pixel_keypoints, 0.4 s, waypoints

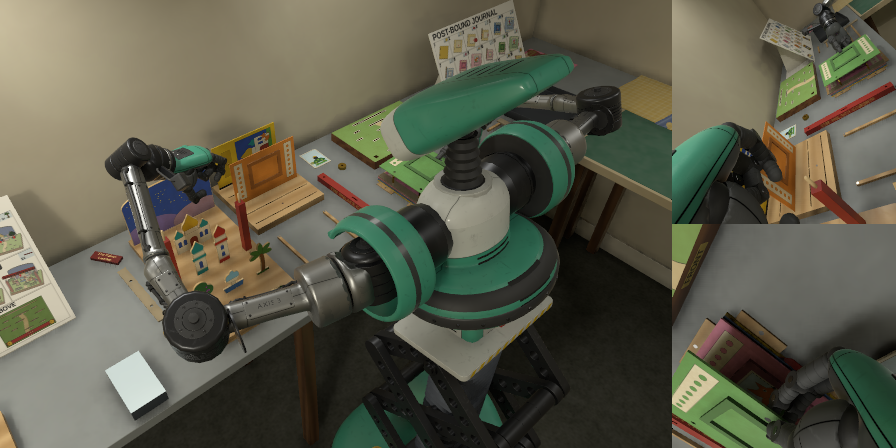R 294 -186 1548, -75 52 -41, 7 67 74, 0, tips 16 42 124, 26 53 125, 7 53 125, -10 43 55, -22 42 50. L -261 -74 1150, 16 56 82, -56 73 -39, 17, tips 17 -24 107, 17 -69 108, 6 -43 74, -10 -41 66, -21 -39 60. Base. Camera 992, 0 -73 -68

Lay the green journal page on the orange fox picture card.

R629373501602398501601407501t502536479i495485493m498481488r500500501l501499501 L354389500369457499382434501i500500500m500500500r500500499l500500500 B500500500
